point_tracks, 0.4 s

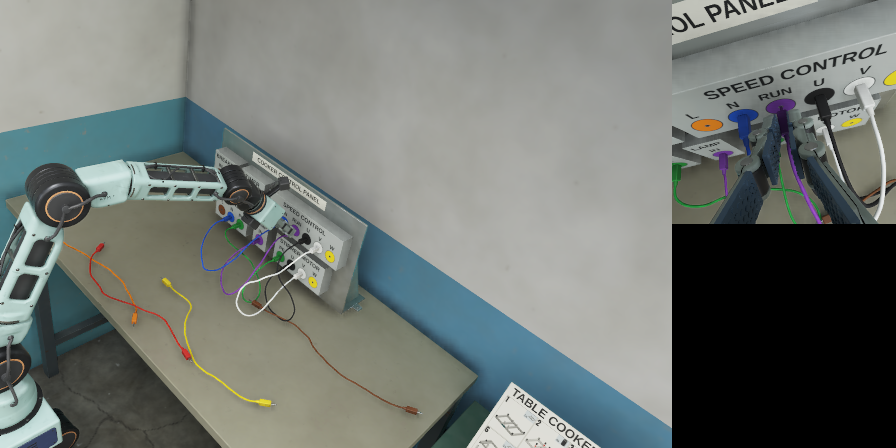R -129 13 1457, 33 35 88, 72 51 -47, 10. Base. Camera 1072, 20 -80 -57
0: (265.2, 211.0, 1.352)
1: (281.6, 224.9, 1.464)
2: (289.4, 230.8, 1.450)
base: (0.000, 0.000, 0.000)

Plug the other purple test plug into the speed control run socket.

0: (267.9, 210.3, 1.359)
1: (285.8, 224.5, 1.470)
2: (291.1, 228.4, 1.460)
